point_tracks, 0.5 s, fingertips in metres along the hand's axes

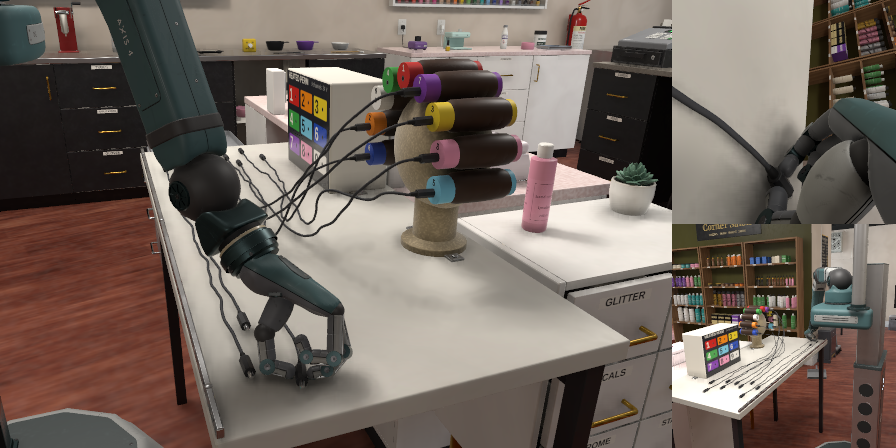R -32 168 591, -2 99 -14, 100 0 -9, 6, tips 17 28 106, 19 55 108, 6 43 74. Camera 370, 2 -93 -36
0: (307.0, 268.3, 0.608)
1: (292.2, 382.1, 0.592)
2: (316.5, 382.8, 0.589)
3 thumb: (0.017, 0.028, 0.106)
4 index: (0.019, 0.055, 0.108)
5 middle: (0.006, 0.043, 0.074)

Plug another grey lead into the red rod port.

0: (304.8, 269.3, 0.609)
1: (292.1, 383.0, 0.592)
2: (311.0, 383.6, 0.591)
3 thumb: (0.021, 0.056, 0.091)
4 index: (0.024, 0.032, 0.089)
5 middle: (0.006, 0.043, 0.069)
